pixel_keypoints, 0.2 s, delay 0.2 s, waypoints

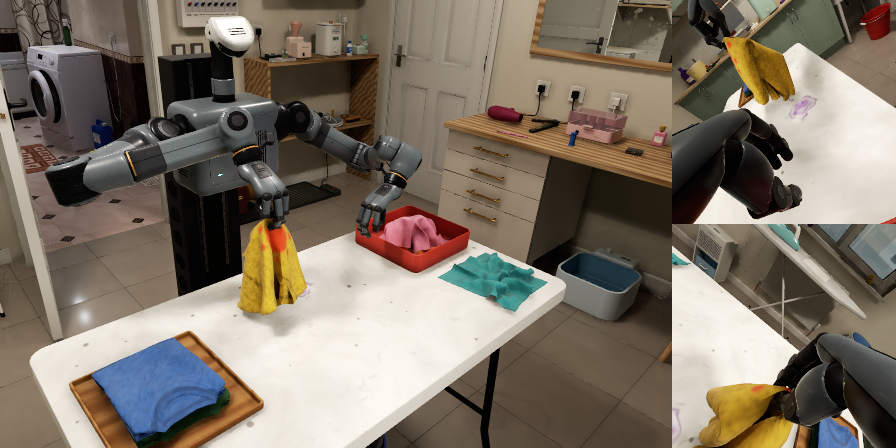R -141 -6 1124, -4 90 43, 69 34 -64, 0, tips 17 44 121, 24 58 125, 6 56 124, -14 43 56. L 97 15 1418, -10 92 37, 66 -22 72, 29, tips 17 -24 124, 26 -70 125, 6 -70 125, -13 -40 67. Base. Camera 735, 4 -90 -43

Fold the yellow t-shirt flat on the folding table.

R435419500432491502440497498t503518492i499487495m500490495r500500500 L539446500538504498529509502t500500500i500501500m500500500r500499499 B439500502
